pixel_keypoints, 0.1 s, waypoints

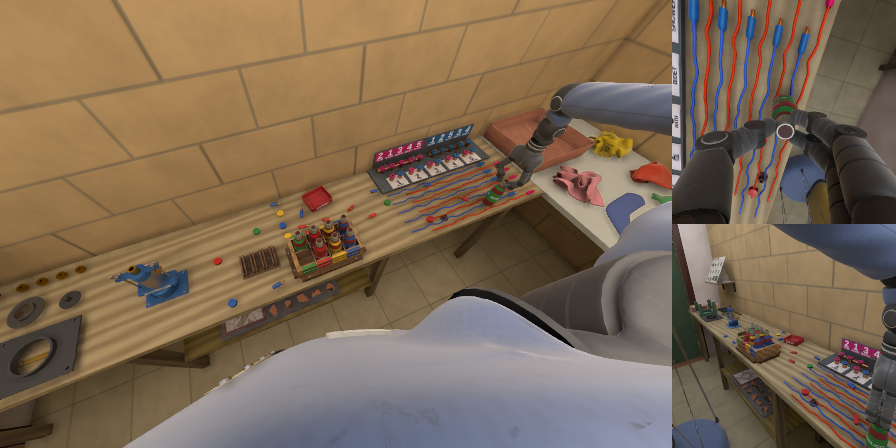R 722 -181 1014, 1 54 84, 56 70 -45, 15, tips 0 -21 176, 15 17 178, -15 17 178. Base. Head -15 57. Camera 1725, -1 -54 -84

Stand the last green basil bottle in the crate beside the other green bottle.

R686401494666431491670436498t500511496i500491496m500493497 B500501500 E501500
